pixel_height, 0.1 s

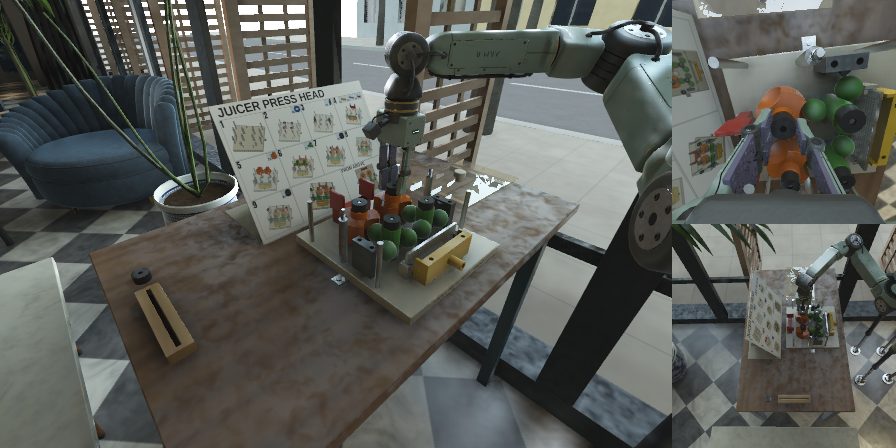R 120 309 637, 0 100 0, 57 0 -82, 29. Base. Camera 422, -1 54 84, 100 1 0

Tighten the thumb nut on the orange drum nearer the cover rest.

R393182114500554500491 B500500500
